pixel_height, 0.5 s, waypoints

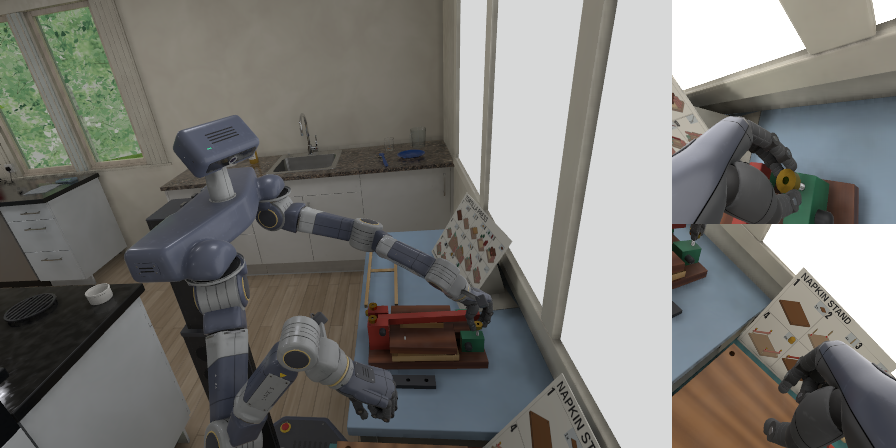R -7 645 493, 0 100 0, 100 0 4, 18, tips 15 24 125, 16 69 125, 7 44 74, -10 40 66, -22 39 59. L 306 765 833, 1 100 -3, -87 0 -50, 18, tips 14 -29 124, 24 -62 126, 6 -63 125, -10 -43 56, -22 -42 51. Base. Camera 887, -6 43 90, 99 13 0

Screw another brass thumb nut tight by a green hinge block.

R375410242500500500499t500499500i500500500m500500500r500500500l500500500 L477326110500500500485t501489497i499506499m500504499r500500500l500500500 B500500500
